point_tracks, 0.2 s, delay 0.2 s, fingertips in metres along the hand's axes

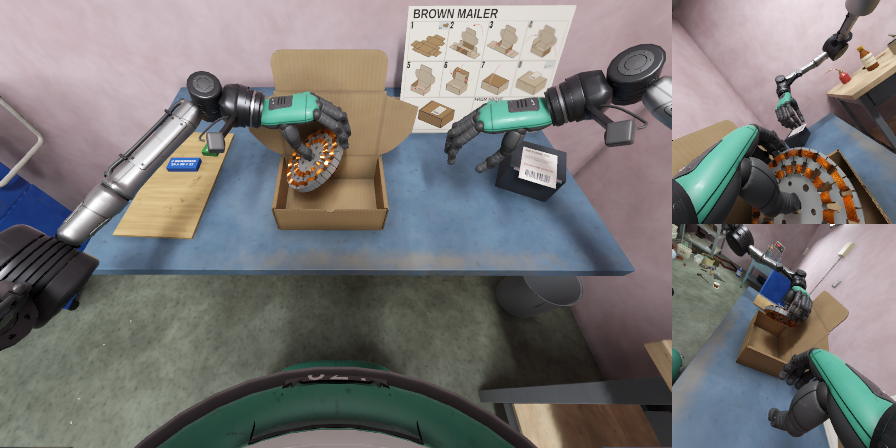R 250 -119 504, -20 51 84, -94 -34 -1, 42, tips 14 18 124, 21 76 125, 4 75 125, -13 76 121, -27 77 109. L -10 -145 509, 59 44 68, -81 35 47, 54, tips 14 -6 125, 22 -76 125, 4 -75 125, -13 -71 121, -28 -83 110. Base. Head 0 52. Camera 1335, 0 -55 -83
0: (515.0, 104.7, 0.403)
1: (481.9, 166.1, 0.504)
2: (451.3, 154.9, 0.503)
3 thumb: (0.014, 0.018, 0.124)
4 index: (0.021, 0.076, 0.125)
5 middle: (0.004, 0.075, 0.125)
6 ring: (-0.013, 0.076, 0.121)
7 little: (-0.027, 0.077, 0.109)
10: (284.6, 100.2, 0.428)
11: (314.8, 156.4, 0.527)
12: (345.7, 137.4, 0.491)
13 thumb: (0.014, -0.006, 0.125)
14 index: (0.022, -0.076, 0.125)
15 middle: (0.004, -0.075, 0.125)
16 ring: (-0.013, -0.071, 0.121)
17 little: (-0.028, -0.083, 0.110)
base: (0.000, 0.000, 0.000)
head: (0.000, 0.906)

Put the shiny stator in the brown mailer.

0: (515.4, 104.6, 0.402)
1: (482.2, 166.1, 0.503)
2: (451.3, 154.7, 0.502)
3 thumb: (0.015, 0.018, 0.124)
10: (298.2, 134.0, 0.483)
11: (325.0, 177.7, 0.579)
12: (347.9, 165.5, 0.551)
13 thumb: (0.015, -0.050, 0.115)
14 index: (0.021, -0.056, 0.121)
15 middle: (0.004, -0.065, 0.122)
16 ring: (-0.013, -0.068, 0.120)
